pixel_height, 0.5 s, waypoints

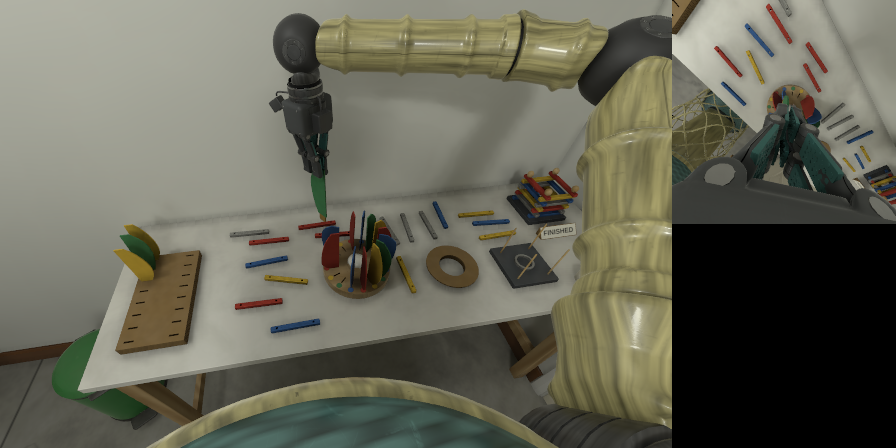R -45 395 545, 6 100 -6, 71 0 70, 2. Base. Camera 729, 0 73 69, 100 0 0

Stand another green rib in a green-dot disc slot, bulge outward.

R330184271500481499498 B500500500
